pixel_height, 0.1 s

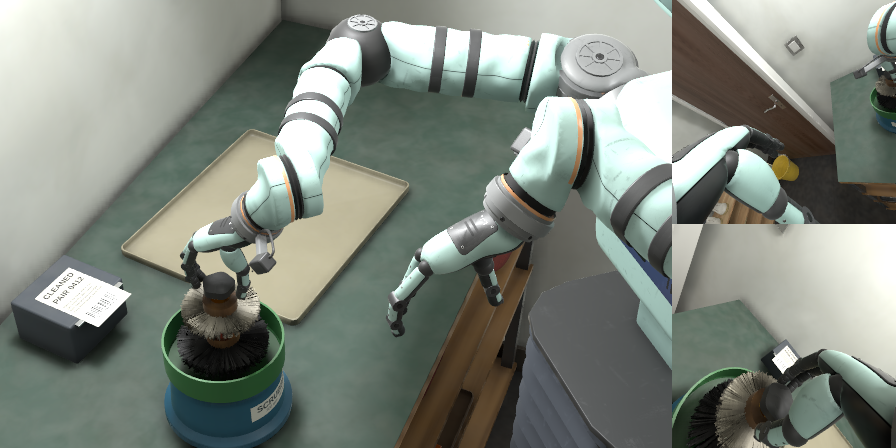R -142 920 972, 0 100 1, -93 0 38, 47, tips 13 9 105, 17 69 105, 3 69 105. L 106 702 711, 0 100 0, 95 0 30, 81, tips 13 10 103, 18 -89 104, 3 -90 105. Base. Camera 1147, 0 64 76, 100 0 0

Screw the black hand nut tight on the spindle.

R218284226499446500501t500500500i500501500m500499500 L445306445500500500500 B500500500
